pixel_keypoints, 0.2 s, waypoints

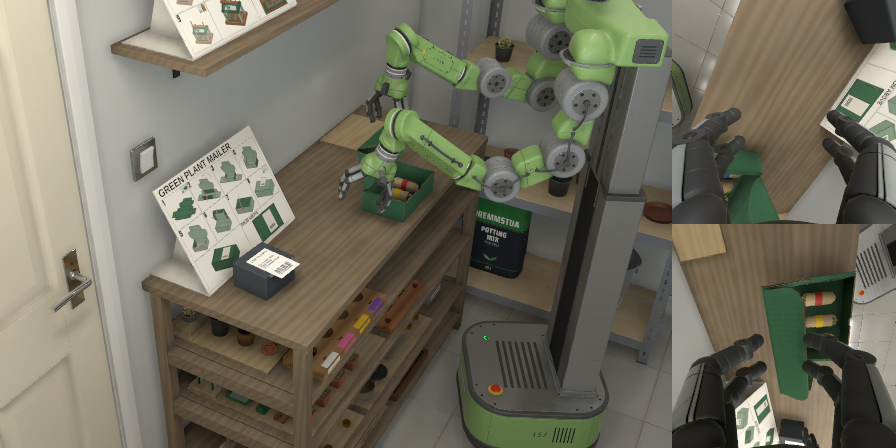R 143 -303 2416, -15 79 59, 82 44 -37, 43, tips 18 -30 147, 18 30 146, -18 30 146, -18 -30 146. L 68 -69 2236, -40 72 57, -92 -31 -25, 96, tips 18 56 147, 18 -56 147, -18 -55 147, -18 56 146. Base. Camera 1306, 2 -84 -55

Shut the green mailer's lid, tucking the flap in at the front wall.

R548290505533340504554350503t500500500i500500500m500499500r500500500 L543410500506451500542470499t500500500i500500500m500499500r500500500 B500500500
